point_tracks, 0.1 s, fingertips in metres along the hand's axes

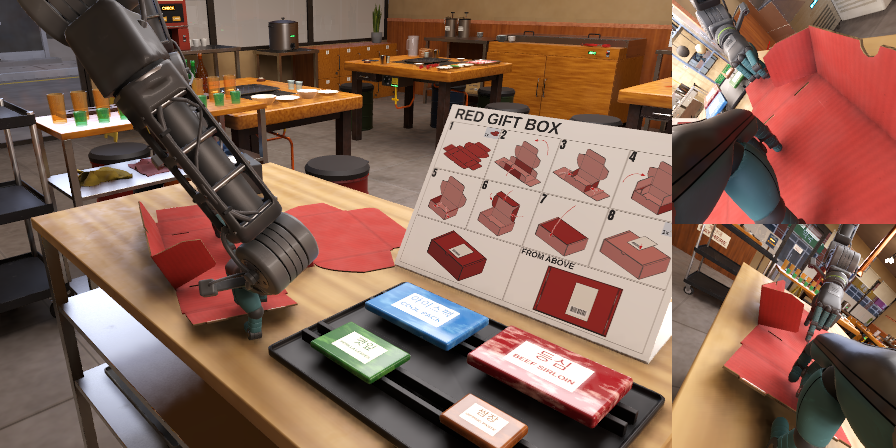R -135 139 838, -8 82 56, -36 -55 76, 28, tips 15 17 107, 16 77 108, 6 43 75, -10 41 66. L -206 35 1076, 18 89 42, -41 -32 85, 66, tips 17 10 123, 16 -99 125, 6 -44 74, -10 -40 66. Base. Camera 1262, -1 -93 -37
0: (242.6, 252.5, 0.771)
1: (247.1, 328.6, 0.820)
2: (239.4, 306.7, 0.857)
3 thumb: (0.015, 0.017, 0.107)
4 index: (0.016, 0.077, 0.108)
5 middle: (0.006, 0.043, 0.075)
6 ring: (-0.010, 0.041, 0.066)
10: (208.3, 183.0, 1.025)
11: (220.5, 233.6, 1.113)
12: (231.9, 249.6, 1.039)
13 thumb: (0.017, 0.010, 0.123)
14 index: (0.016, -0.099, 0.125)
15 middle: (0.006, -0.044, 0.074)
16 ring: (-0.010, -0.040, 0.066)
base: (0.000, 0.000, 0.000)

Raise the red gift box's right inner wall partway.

0: (238.6, 241.3, 0.782)
1: (243.1, 316.9, 0.831)
2: (235.6, 295.5, 0.867)
3 thumb: (0.016, 0.017, 0.107)
10: (208.2, 189.6, 1.035)
11: (221.0, 239.9, 1.118)
12: (230.3, 253.9, 1.057)
13 thumb: (0.020, 0.007, 0.123)
14 index: (0.019, -0.093, 0.127)
